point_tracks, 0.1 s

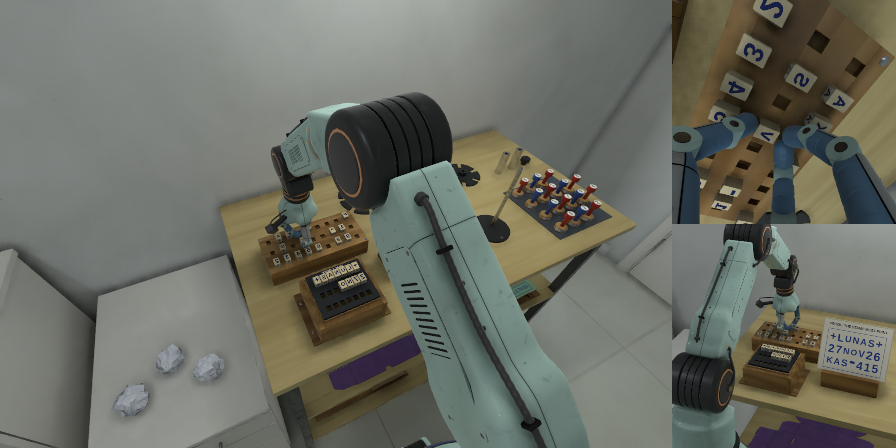R -95 26 843, -4 62 79, -41 -73 55, 17, tips 0 -35 146, 7 3 146, -7 3 146. Base. Camera 705, 0 -69 -73
0: (296.5, 202.6, 0.749)
1: (301.6, 238.3, 0.833)
2: (296.6, 227.8, 0.854)
3: (0.000, -0.035, 0.146)
4: (0.007, 0.003, 0.146)
5: (-0.007, 0.003, 0.146)
base: (0.000, 0.000, 0.000)

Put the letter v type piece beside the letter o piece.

0: (296.6, 202.7, 0.749)
1: (300.5, 236.2, 0.837)
2: (297.6, 229.9, 0.849)
3: (0.000, -0.031, 0.147)
4: (0.004, 0.002, 0.147)
5: (-0.004, 0.002, 0.147)
